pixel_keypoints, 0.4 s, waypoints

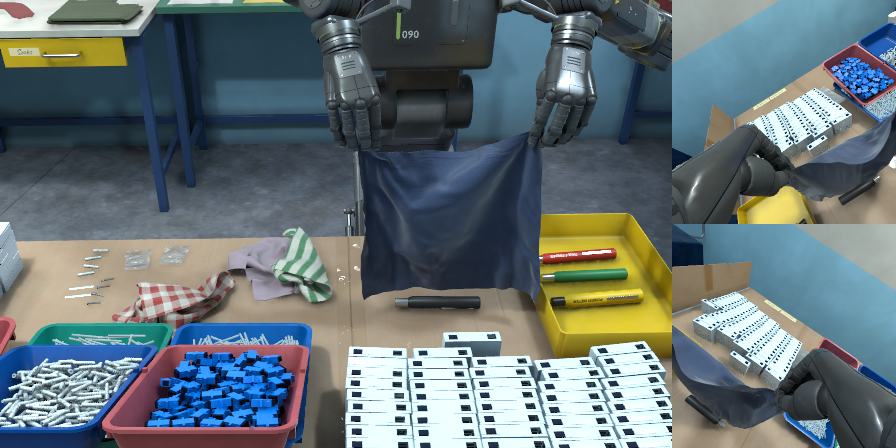R 54 -125 1068, 19 82 54, 12 53 -84, 0, tips 14 42 125, 19 50 125, 4 48 126, -12 47 122, -28 49 109. L 303 -131 1071, -20 82 54, 8 -53 84, 0, tips 14 -42 125, 21 -51 126, 4 -50 125, -13 -47 121, -28 -49 110. Base. Camera 808, -1 -85 -53

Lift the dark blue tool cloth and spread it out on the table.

R521264500534370502536381498t503519493i500489495m501494497r500500500l500500500 L728257500697364502699374498t503481492i499512495m500504498r500499500l500500500 B500500500
